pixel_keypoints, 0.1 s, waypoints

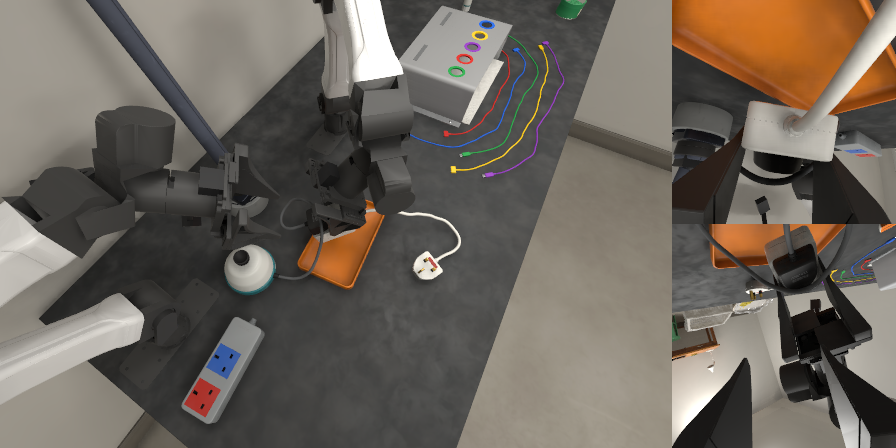R -100 -13 501, 90 8 43, -9 -93 37, 65. L -6 -11 613, -60 51 62, 18 84 -52, 60. Camera 1413, -3 -48 -88

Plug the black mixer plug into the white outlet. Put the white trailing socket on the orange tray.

R358508416440579444445493452 L545426546511512523495469511
